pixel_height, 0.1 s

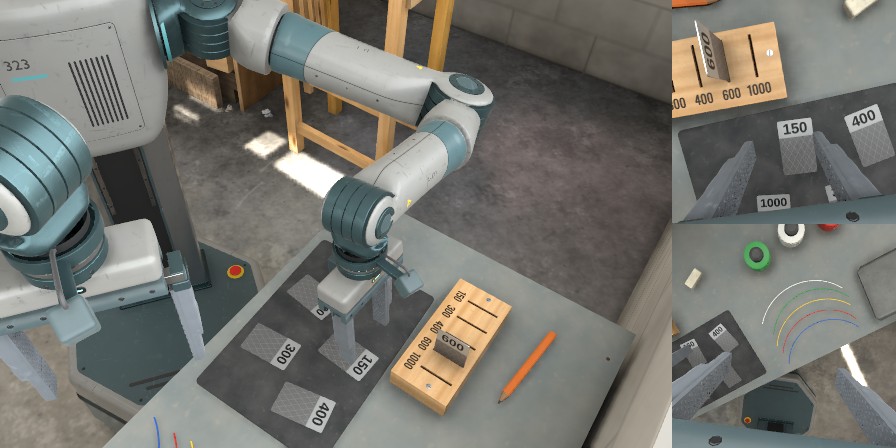R -205 524 284, 0 100 0, -95 0 -30, 128. L 40 789 475, 6 100 -5, -62 0 -78, 71. Camera 849, 0 75 66, 100 0 0

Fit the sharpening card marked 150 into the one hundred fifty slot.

R123361325500500500500 L349338055505501507500
